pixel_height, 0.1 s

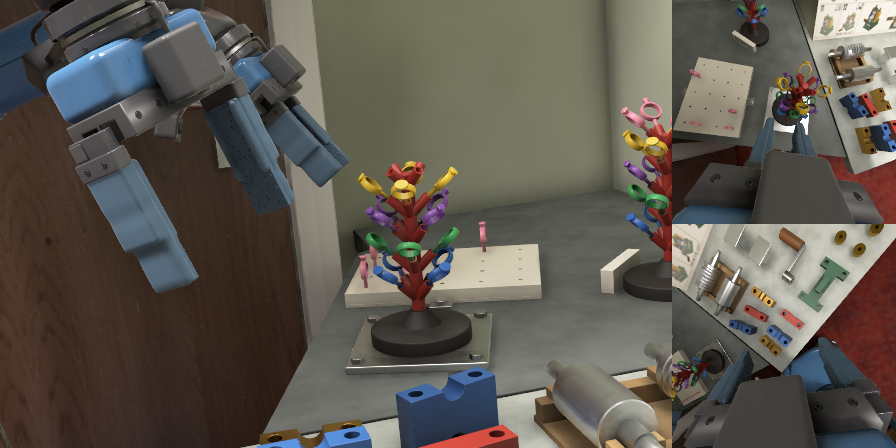R -84 137 581, 34 94 0, -51 18 -84, 94. L -27 172 940, 61 78 -14, -20 -2 -98, 28. Base. Camera 350, -3 24 97, 99 11 0

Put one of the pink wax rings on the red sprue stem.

R221226213 L330188146498501492500 B500500500
